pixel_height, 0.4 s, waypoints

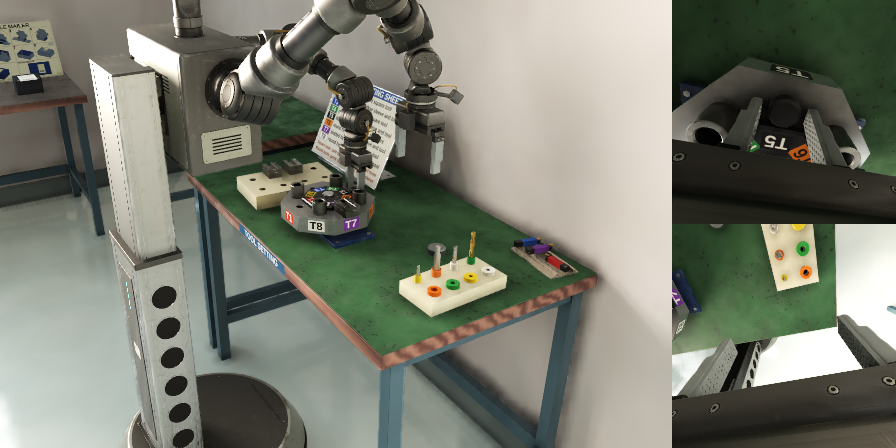R 177 536 1390, 0 100 0, 54 0 -84, 110. L 55 795 1833, 0 100 0, 51 0 -86, 47. Base. Camera 889, 0 45 89, 100 0 0

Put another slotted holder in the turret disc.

R416158352 L345160163500476500508 B500500500
